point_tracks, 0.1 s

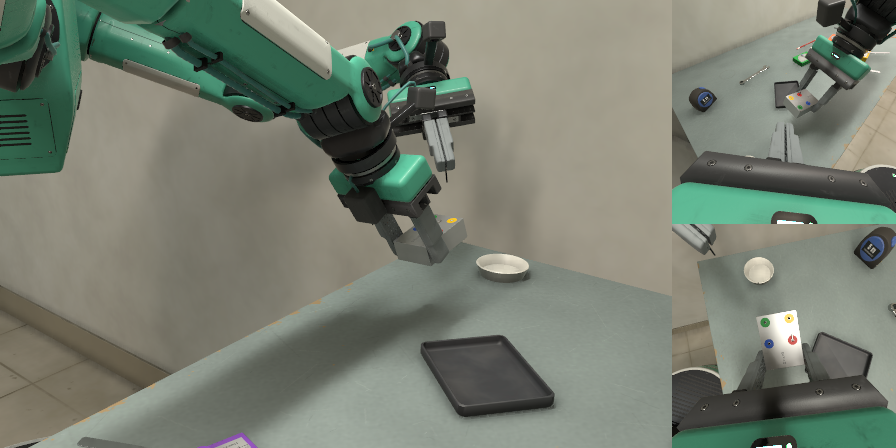R 93 26 842, 45 72 53, 68 11 -73, 50. L 139 -83 940, 10 79 -60, -98 17 5, 1. Camera 408, 0 -94 -33
0: (372.5, 164.9, 0.779)
1: (394.1, 241.4, 0.867)
2: (440.4, 249.5, 0.816)
10: (427.0, 93.9, 1.013)
11: (435.4, 159.7, 0.941)
12: (451.7, 156.9, 0.940)

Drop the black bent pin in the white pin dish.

0: (384.5, 172.7, 0.762)
1: (408.1, 253.8, 0.843)
2: (444.4, 265.7, 0.796)
10: (433.9, 109.0, 1.028)
11: (451.4, 173.9, 0.955)
12: (466.4, 171.4, 0.957)
